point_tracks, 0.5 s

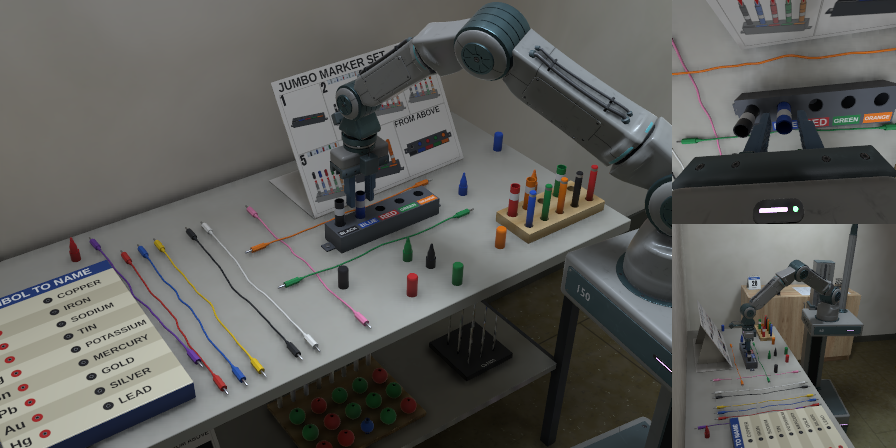R 49 -54 1758, 3 82 57, 85 -32 42, 34. Base. Camera 1055, -2 -82 -58
0: (358.4, 145.1, 1.690)
1: (348.0, 200.5, 1.747)
2: (370.1, 192.3, 1.770)
base: (0.000, 0.000, 0.000)

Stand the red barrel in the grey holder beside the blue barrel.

0: (360.8, 129.7, 1.670)
1: (350.1, 186.3, 1.727)
2: (372.5, 178.2, 1.750)
